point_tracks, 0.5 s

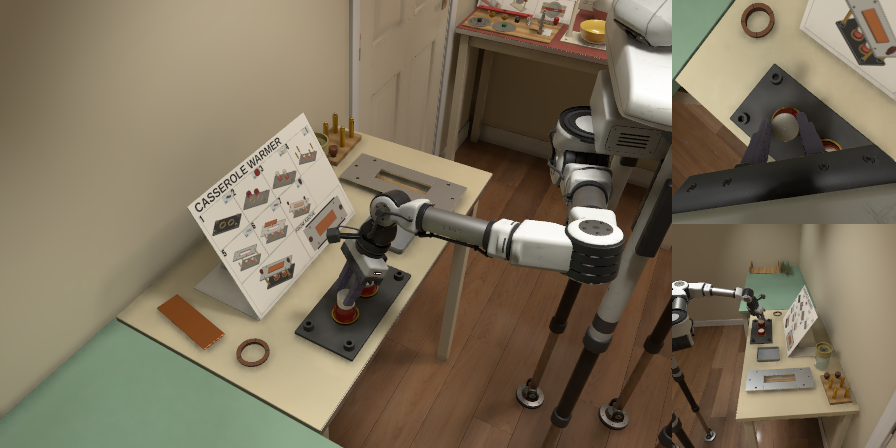R 20 145 1237, -39 78 49, -36 -61 70, 36. Base. Camera 1011, -1 -75 -66
0: (367.9, 248.4, 1.179)
1: (349.3, 301.2, 1.217)
2: (339.5, 282.7, 1.257)
base: (0.000, 0.000, 0.000)

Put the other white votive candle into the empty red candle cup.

0: (367.8, 252.2, 1.185)
1: (345.6, 298.5, 1.236)
2: (342.1, 291.9, 1.250)
